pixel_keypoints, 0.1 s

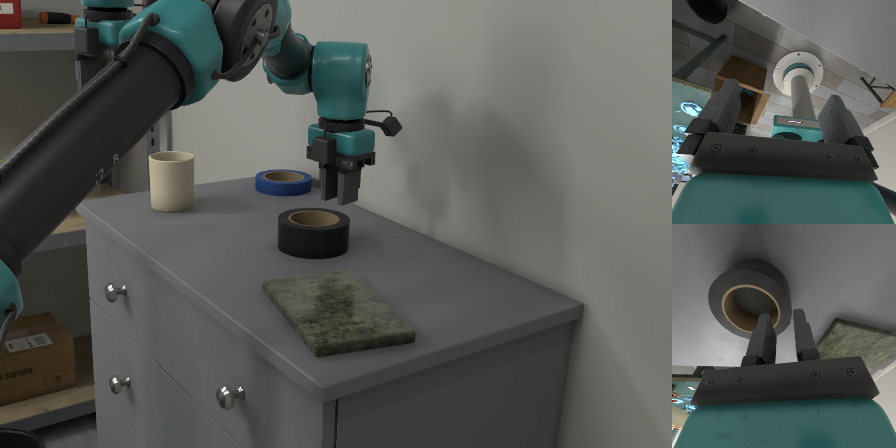R 5 -48 1263, -3 94 33, 74 24 -63, 24. L -335 -199 1217, -4 95 31, 76 23 -60, 94. Camera 1299, 4 -95 -31

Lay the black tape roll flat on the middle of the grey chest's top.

R506348506484455511521471497 L272176500
